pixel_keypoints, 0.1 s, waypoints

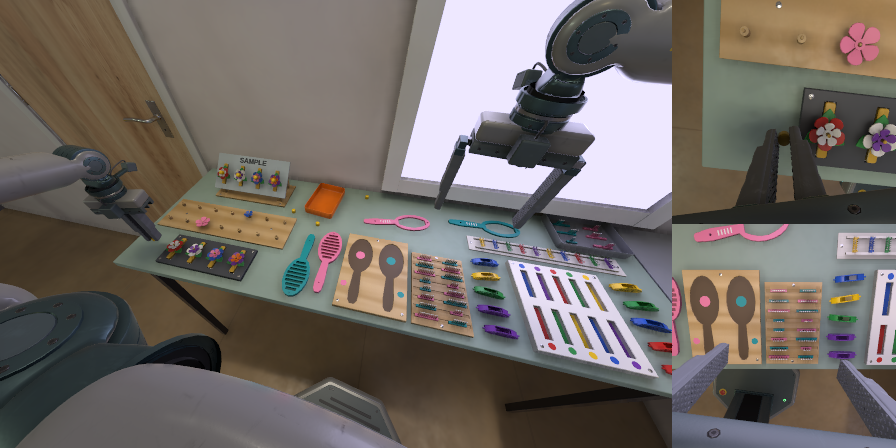R 269 -26 426, 0 68 74, 93 27 -25, 128. L -569 36 695, 0 67 74, 100 -2 2, 14. Base. Camera 592, 0 -68 -74

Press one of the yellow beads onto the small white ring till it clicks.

R676394501599464501684494501 L306470499334513498327513498 B500500500
